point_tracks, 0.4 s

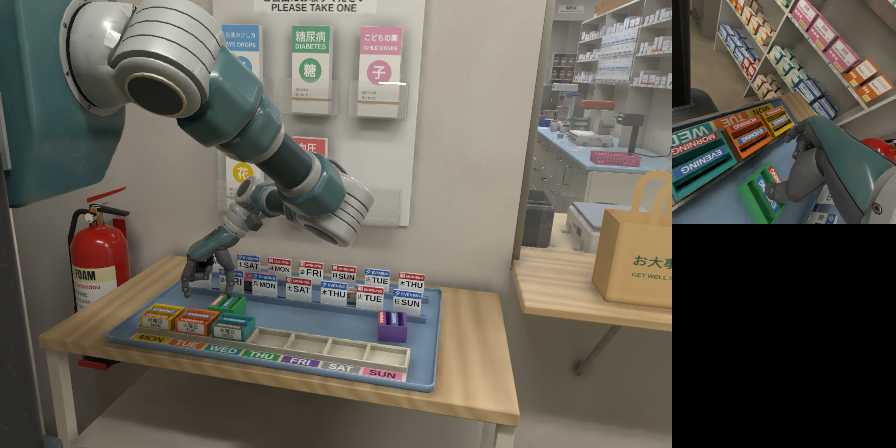R -269 139 1089, -4 96 27, -96 3 -27, 46, tips 15 5 124, 15 88 125, 6 44 74, -10 40 66, -22 39 59. Base. Camera 527, 3 -96 -28
0: (205.7, 234.7, 1.057)
1: (223.0, 288.4, 1.098)
2: (190.8, 290.4, 1.080)
3: (0.015, 0.005, 0.124)
4: (0.015, 0.088, 0.125)
5: (0.006, 0.044, 0.074)
6: (-0.010, 0.040, 0.066)
7: (-0.022, 0.039, 0.059)
base: (0.000, 0.000, 0.000)

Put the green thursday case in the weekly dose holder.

0: (222.5, 235.6, 1.076)
1: (238.3, 290.6, 1.105)
2: (208.8, 287.6, 1.114)
3: (0.015, 0.006, 0.124)
7: (-0.021, 0.039, 0.059)
